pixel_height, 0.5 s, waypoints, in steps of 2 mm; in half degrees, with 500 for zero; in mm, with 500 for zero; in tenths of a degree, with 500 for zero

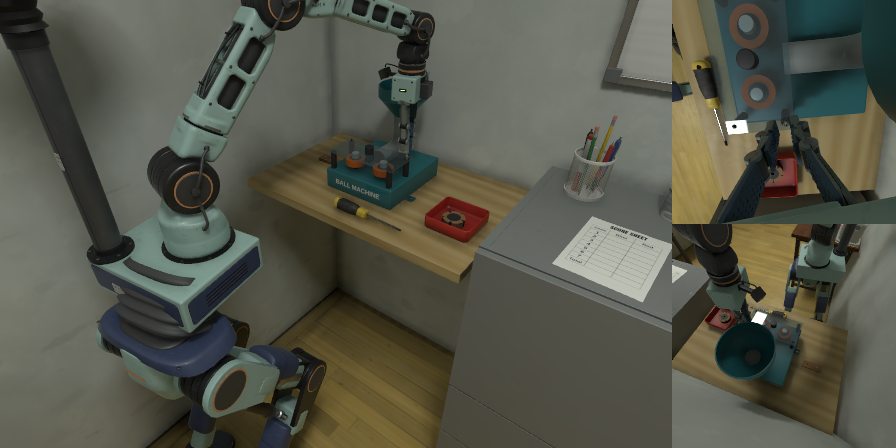R 171 472 1045, 0 100 0, 50 0 87, 18. Base. Camera 1425, -1 57 82, 100 2 0

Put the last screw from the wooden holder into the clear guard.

R364131488500482500500
